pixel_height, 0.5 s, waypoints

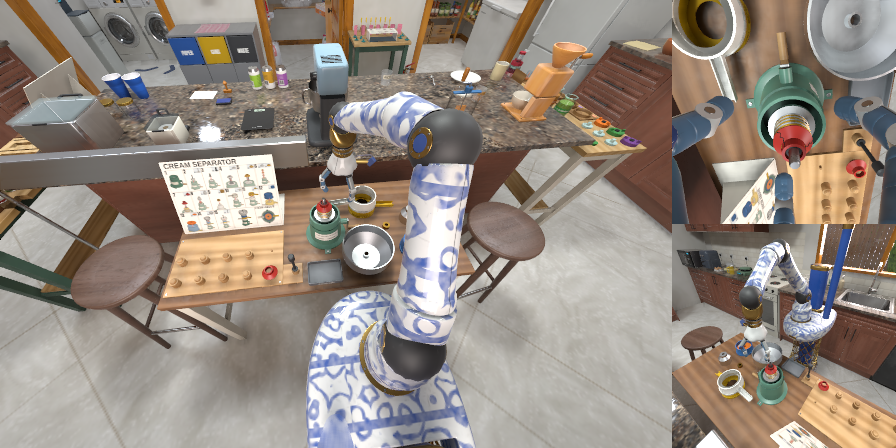R 20 555 554, 0 100 -1, -50 0 -86, 91, tips 0 -54 146, 46 27 146, -46 27 147. Base. Head -6 54. Camera 800, 0 81 59, 100 0 0

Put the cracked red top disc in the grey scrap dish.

R322195222500500500501t500500500i500500500m499501500 B500500500
